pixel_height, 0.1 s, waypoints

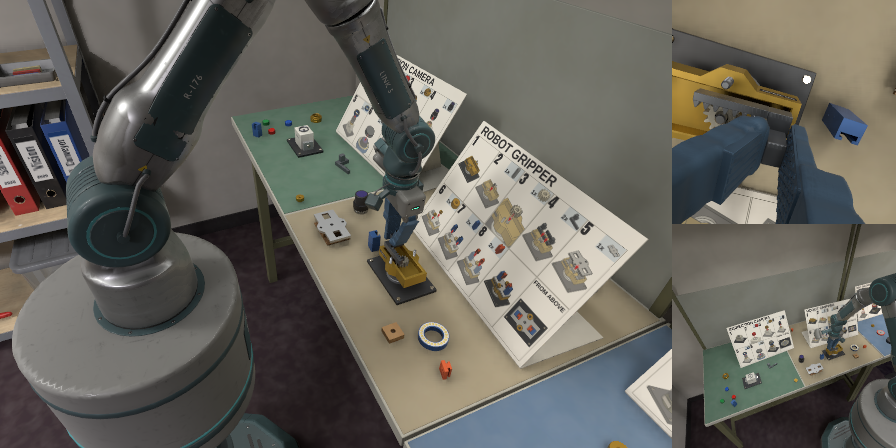R 122 621 723, -2 100 7, -39 -8 92, 12. Base. Camera 706, 0 63 77, 100 0 0

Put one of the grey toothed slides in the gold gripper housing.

R392235080500500500496
